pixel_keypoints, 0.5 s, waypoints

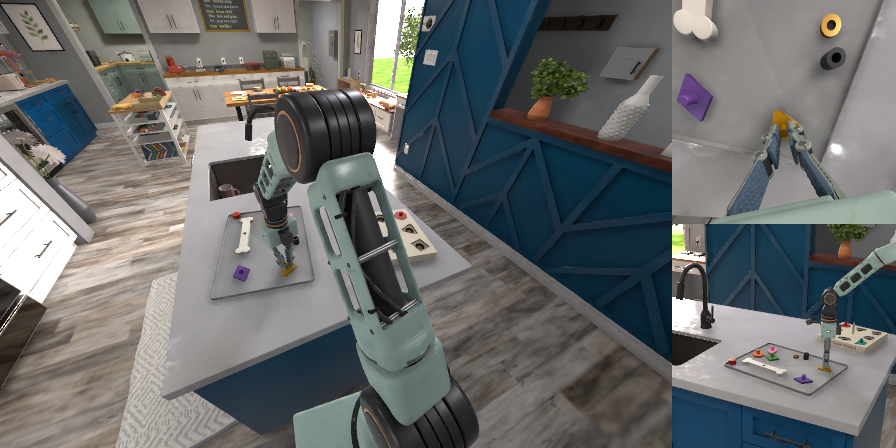R -167 131 753, 0 76 65, 74 -44 51, 14. Base. Head -16 41. Camera 630, 0 -76 -65

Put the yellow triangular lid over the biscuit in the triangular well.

R456495468458538478464534467 B500500500
